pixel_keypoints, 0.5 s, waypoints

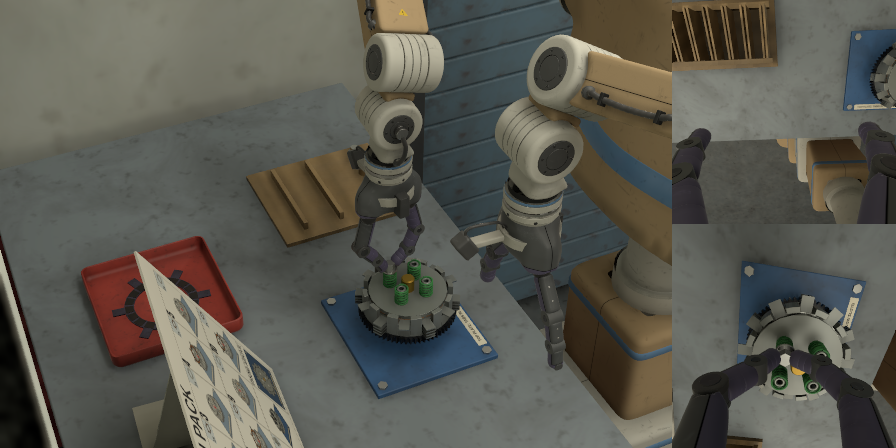R 71 48 1504, 3 76 64, 87 -34 36, 6, tips 0 -11 146, 0 12 146. L 205 98 1244, 3 77 64, -39 -58 71, 126, tips 0 75 146, 0 -74 147. Base. Camera 1128, -3 -77 -64

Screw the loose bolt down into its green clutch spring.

R553448500547549506558558493t500515492i500479490 L691508500650570500716696500 B500500500
